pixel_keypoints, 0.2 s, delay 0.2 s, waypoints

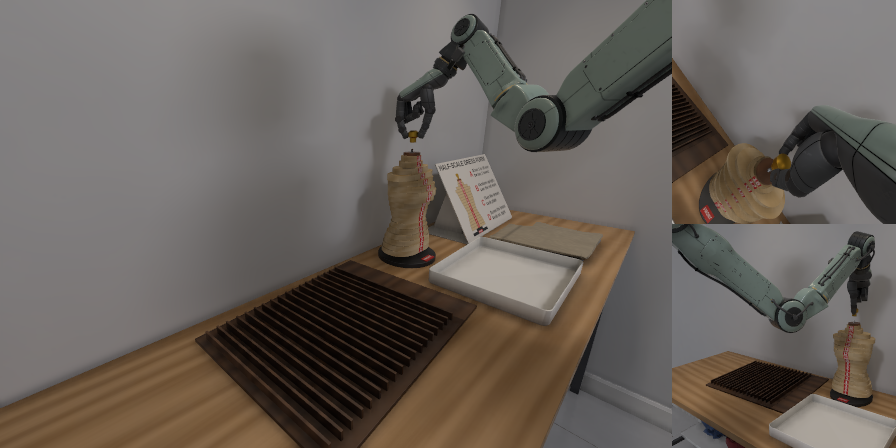R 218 -259 876, 2 95 31, -90 -12 43, 13, tips 20 34 149, 21 77 150, 8 54 76, -13 52 67. Camera 416, -2 -95 -31

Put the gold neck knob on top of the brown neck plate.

R577301502578370508572370502t501511497i501490497m500499501r500500500
